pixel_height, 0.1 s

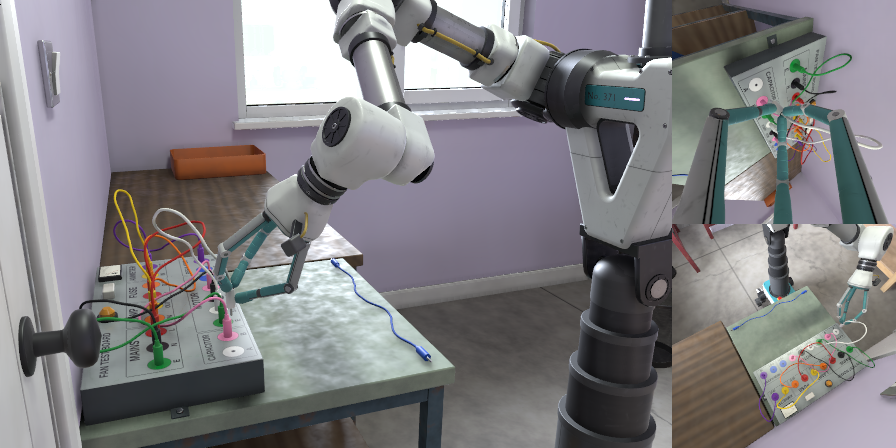R -147 315 759, -60 75 29, -67 -67 33, 9, tips 0 -20 200, 7 0 196, -7 0 196. Base. Camera 474, 0 29 96, 100 1 0

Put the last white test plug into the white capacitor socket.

R231302132500500500502t500500500i485497494m515498495 B500500500
